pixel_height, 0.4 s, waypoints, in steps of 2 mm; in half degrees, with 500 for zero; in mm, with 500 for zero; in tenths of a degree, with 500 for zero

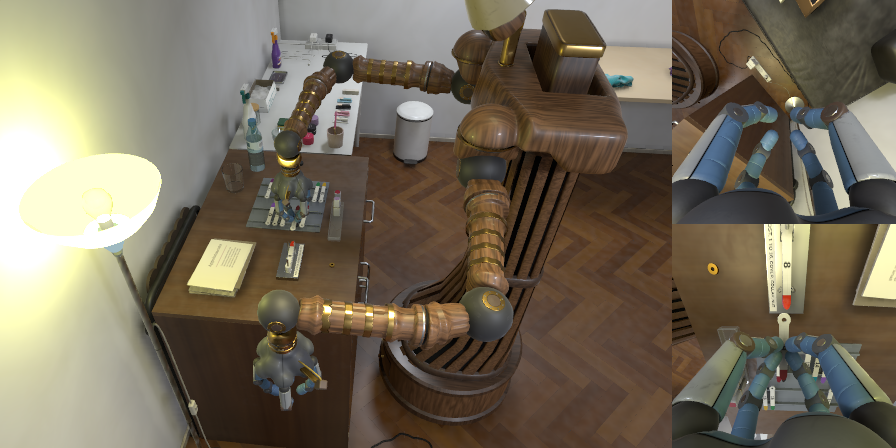R -140 1102 1272, 2 100 -1, -64 2 77, 10, tips 0 -15 178, 15 2 178, 1 15 177, -16 -2 178. L -109 1045 602, 1 100 0, 3 0 -100, 33, tips 0 26 179, 26 0 179, 0 -26 178, -27 0 179. Base. Camera 2062, 0 67 74, 100 0 0

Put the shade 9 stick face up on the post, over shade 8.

R288237476499500501490t500504498i493499497m499494497r507501497 L288387509500500500501t500500500i500500500m500500500r500500500 B500500500
